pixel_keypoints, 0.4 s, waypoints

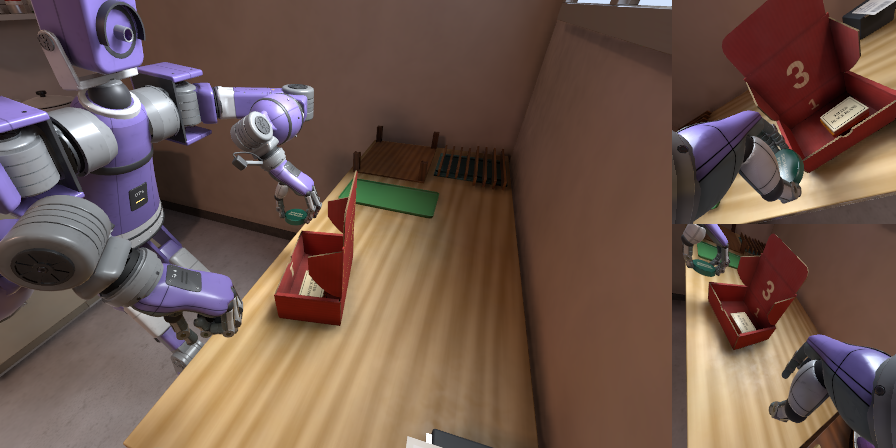R -178 154 440, -6 83 56, 94 -15 32, 25, tips 15 19 124, 15 74 126, 6 44 74, -10 40 66. L -99 -21 767, -8 80 60, -98 -16 9, 49, tips 15 -12 124, 21 -76 125, 4 -77 125, -13 -70 122. Base. Camera 1372, -2 -81 -59

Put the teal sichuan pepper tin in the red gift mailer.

R359566499360664501393652500t500500500i500500500m499500500r499500500 L472451428463516434485519432t500488499i500506499m500506499r500500500 B500500500
